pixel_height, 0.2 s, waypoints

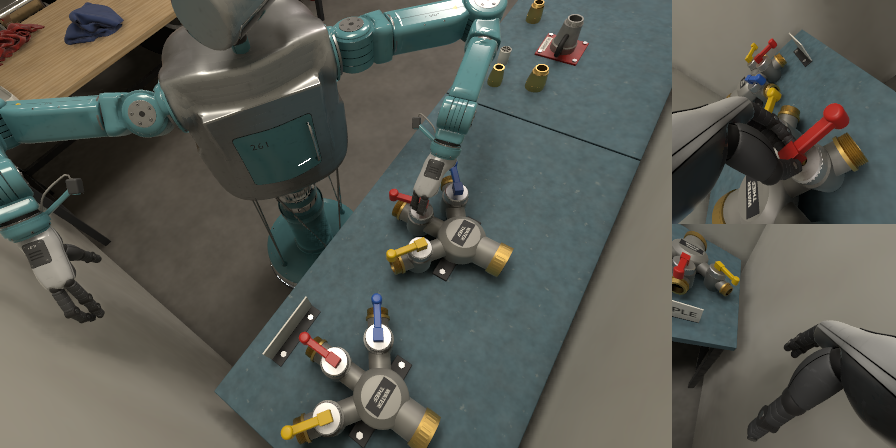R -526 572 229, 0 100 0, 33 0 -94, 96, tips 15 -12 123, 21 106 124, 4 106 125. L 123 747 475, 0 100 0, 46 0 89, 16, tips 15 -31 124, 24 -62 125, 6 -62 125. Base. Camera 878, -11 86 50, 99 12 0

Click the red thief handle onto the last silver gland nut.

R094284305t500500500 L422204121500500500485t503476491i498511497m499511495 B500500500
